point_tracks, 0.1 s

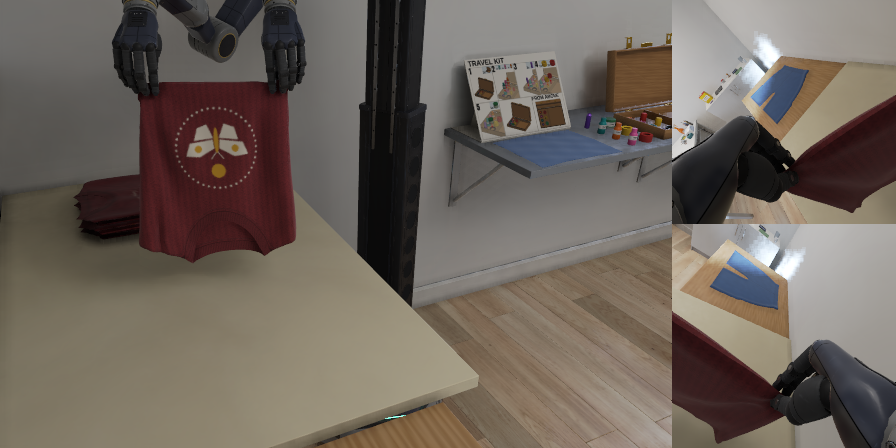R -345 -255 1125, 0 92 40, 11 39 -91, 2, tips 15 33 125, 21 50 126, 4 50 126, -13 47 122, -28 49 109. L -115 -264 1144, 1 92 40, -10 -40 91, 2, tips 16 -32 125, 21 -50 126, 2 -49 126, -13 -47 122, -28 -49 109. Base. Camera 1505, 0 -89 -45
0: (142.6, 19.1, 1.077)
1: (151.9, 85.5, 1.135)
2: (149.9, 87.7, 1.115)
3: (0.015, 0.033, 0.125)
4: (0.021, 0.050, 0.126)
5: (0.004, 0.050, 0.126)
6: (-0.013, 0.047, 0.122)
7: (-0.028, 0.049, 0.109)
10: (271.7, 18.0, 1.096)
11: (274.7, 83.3, 1.154)
12: (274.9, 85.5, 1.133)
13: (0.016, -0.032, 0.125)
14: (0.021, -0.050, 0.126)
15: (0.002, -0.049, 0.126)
16: (-0.013, -0.047, 0.122)
17: (-0.028, -0.049, 0.109)
base: (0.000, 0.000, 0.000)

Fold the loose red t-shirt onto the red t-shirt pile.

0: (142.8, 18.8, 1.078)
1: (152.0, 85.2, 1.135)
2: (150.2, 87.2, 1.116)
3: (0.019, 0.068, 0.109)
4: (0.019, 0.031, 0.116)
5: (0.005, 0.041, 0.121)
10: (271.8, 17.5, 1.097)
11: (274.8, 83.0, 1.153)
12: (274.9, 84.9, 1.135)
13: (0.019, -0.066, 0.110)
14: (0.019, -0.031, 0.116)
15: (0.005, -0.039, 0.121)
16: (-0.013, -0.048, 0.122)
base: (0.008, 0.005, -0.120)
